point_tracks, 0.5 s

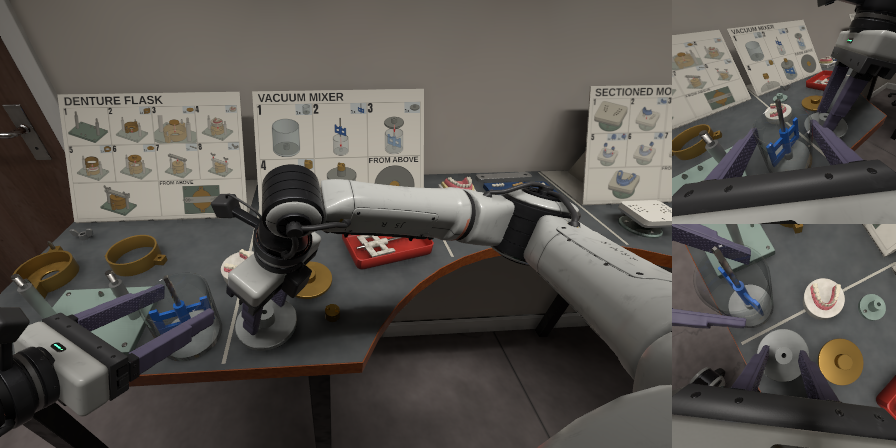R -116 144 513, -27 65 71, 55 -51 67, 54. L -239 126 478, 42 -20 89, 89 28 -36, 95. Base. Head -30 37. Camera 463, 0 -80 -60
0: (273.9, 271.4, 0.428)
1: (247.7, 327.0, 0.489)
2: (279.3, 295.6, 0.538)
10: (91.2, 348.7, 0.371)
11: (206.4, 319.9, 0.457)
12: (152.9, 291.9, 0.499)
base: (0.000, 0.000, 0.000)
head: (-0.527, 0.645)

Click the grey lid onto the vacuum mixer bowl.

0: (274.4, 274.3, 0.431)
1: (257.2, 320.1, 0.505)
2: (271.6, 305.7, 0.528)
10: (91.5, 348.5, 0.372)
11: (204.1, 318.3, 0.459)
12: (155.1, 292.8, 0.497)
